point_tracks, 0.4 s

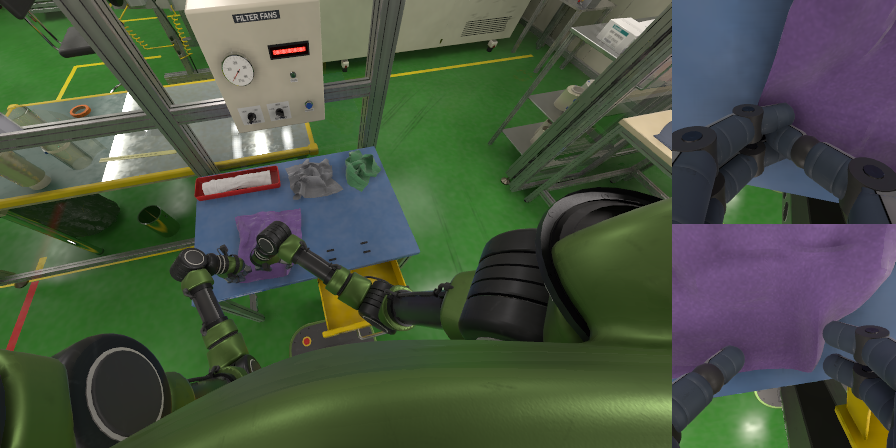R -212 155 844, 12 44 89, 96 -27 0, 50, tips 0 -34 145, 12 33 147, -12 32 146. L -348 194 856, 0 46 89, 92 -35 19, 0, tips 0 -2 141, 12 -3 144, -12 -1 145. Base. Camera 1664, 0 -47 -88
0: (263.9, 255.0, 0.737)
1: (267.8, 267.8, 0.844)
2: (286.2, 262.8, 0.844)
3: (0.000, -0.034, 0.145)
4: (0.012, 0.033, 0.147)
5: (-0.012, 0.032, 0.146)
10: (228.3, 265.4, 0.750)
11: (244.1, 274.0, 0.858)
12: (238.7, 276.1, 0.855)
13: (0.000, -0.002, 0.141)
14: (0.012, -0.003, 0.144)
15: (-0.012, -0.001, 0.145)
base: (0.000, 0.000, 0.000)

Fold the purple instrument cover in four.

0: (263.3, 254.8, 0.736)
1: (269.4, 267.4, 0.845)
2: (287.3, 262.0, 0.841)
5: (-0.012, 0.033, 0.146)
10: (228.4, 265.7, 0.751)
11: (244.2, 274.3, 0.860)
12: (238.9, 276.4, 0.856)
13: (0.000, -0.018, 0.131)
14: (0.012, 0.011, 0.137)
15: (-0.012, 0.016, 0.136)
